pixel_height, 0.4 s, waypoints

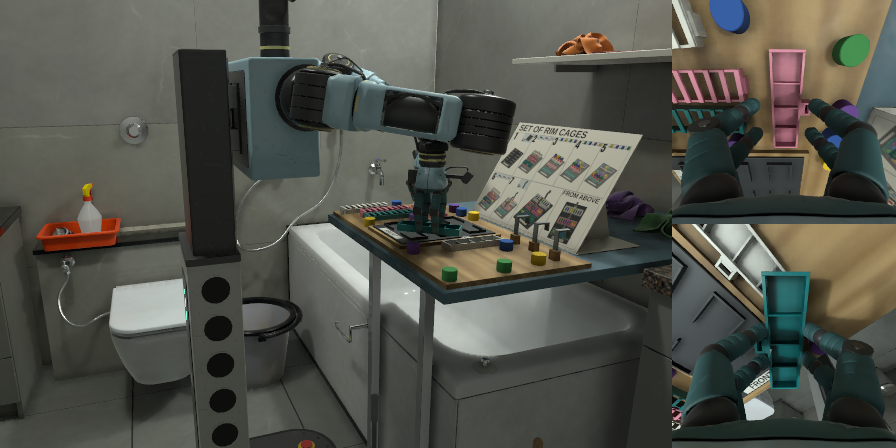R 213 312 1178, 0 100 -1, -37 -1 -93, 32, tips 19 -23 130, 19 26 131, -19 25 131, -19 -23 130. L 263 318 1501, 0 100 0, 94 0 34, 49, tips 19 33 131, 19 -33 131, -19 -33 131, -19 33 131. Base. Camera 380, 0 26 97, 100 0 0

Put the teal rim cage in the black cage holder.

R409213072501578499485t500522492i500466485m500468486r500531486 L427196062500500500501t500499499i500500500m500500500r500500500 B500500500
